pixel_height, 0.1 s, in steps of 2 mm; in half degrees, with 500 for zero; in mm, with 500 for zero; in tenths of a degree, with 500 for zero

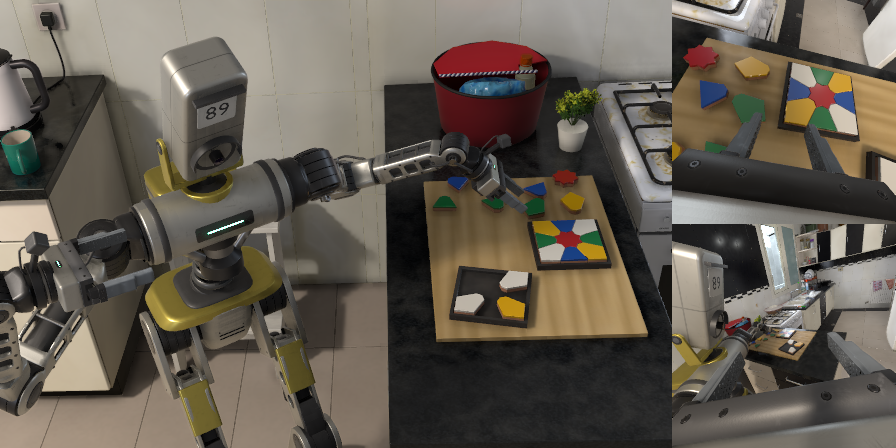R -366 817 1014, 86 9 51, 51 -3 -86, 110. L 346 1215 1644, 73 68 -4, -6 0 -100, 57. Base. Camera 2131, -4 61 79, 100 7 0

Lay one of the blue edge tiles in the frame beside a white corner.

R131255657 L525188456501480502500 B500500500
